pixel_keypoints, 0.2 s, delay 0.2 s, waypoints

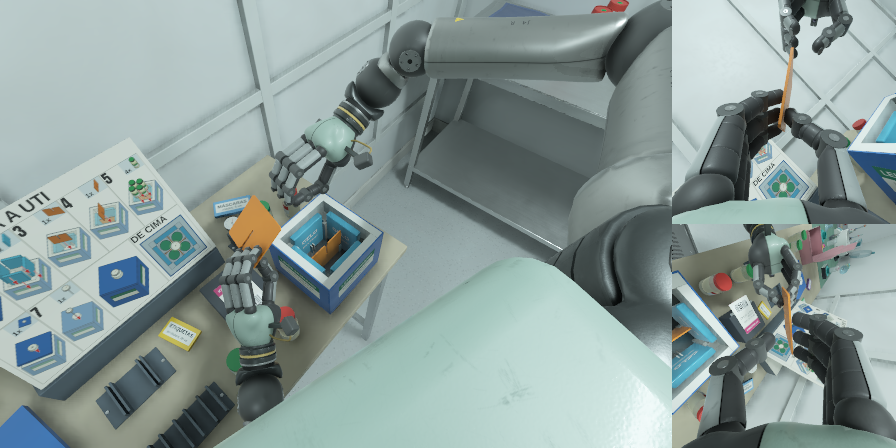R -76 -52 574, -63 77 11, -51 -30 -80, 20, tips 0 -19 145, 23 18 147, 0 18 147, -23 18 147. L -146 57 579, -10 -98 15, 57 7 82, 0, tips 0 7 144, 23 -8 146, 0 -8 146, -23 -8 146. Base. Camera 786, 0 -57 -82

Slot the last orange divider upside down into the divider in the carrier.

R499371498463461502447446495t500500500i500501500m500500500r500500500 L420653498420547498411547498t500480489i500510496m500510496r500511495 B500500500
